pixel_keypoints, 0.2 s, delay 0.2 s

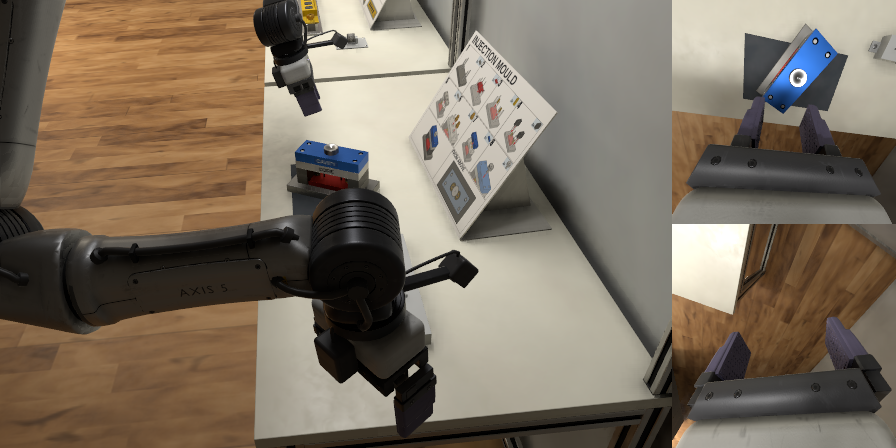R 39 152 558, 13 76 63, 63 43 -65, 94. L -53 -253 1196, 33 73 60, 8 61 -79, 46. Base. Camera 738, -4 -79 -61

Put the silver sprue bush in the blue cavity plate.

R526606499502682499581789499 L447232498470321498468300498 B500500500
